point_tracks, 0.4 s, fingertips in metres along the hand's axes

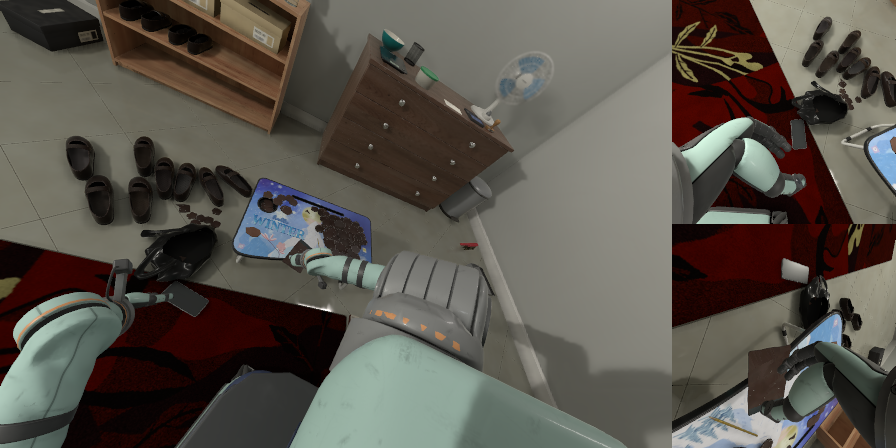R -115 132 828, 16 7 98, -99 -2 16, 40, tips 13 13 105, 18 65 105, 3 66 105. L -374 156 475, 28 11 95, 95 -16 -27, 34, tips 13 -16 104, 18 -62 105, 4 -63 105. Camera 1066, 44 -52 -73
0: (292.8, 261.9, 0.710)
1: (311.9, 259.0, 0.823)
2: (296.2, 258.3, 0.833)
3 thumb: (0.013, 0.013, 0.105)
4 index: (0.018, 0.065, 0.105)
5 middle: (0.003, 0.066, 0.105)
10: (82.1, 311.3, 0.361)
11: (168.5, 295.5, 0.468)
12: (149.6, 297.3, 0.482)
13 thumb: (0.013, -0.016, 0.104)
14 index: (0.018, -0.062, 0.105)
15 middle: (0.004, -0.063, 0.105)

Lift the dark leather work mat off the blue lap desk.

0: (288.3, 275.6, 0.702)
1: (310.3, 262.6, 0.810)
2: (295.1, 264.7, 0.826)
3 thumb: (0.012, 0.013, 0.105)
5 middle: (0.003, 0.067, 0.105)
10: (92.4, 313.6, 0.380)
11: (175.2, 288.0, 0.482)
12: (160.3, 292.5, 0.502)
13 thumb: (0.012, -0.016, 0.104)
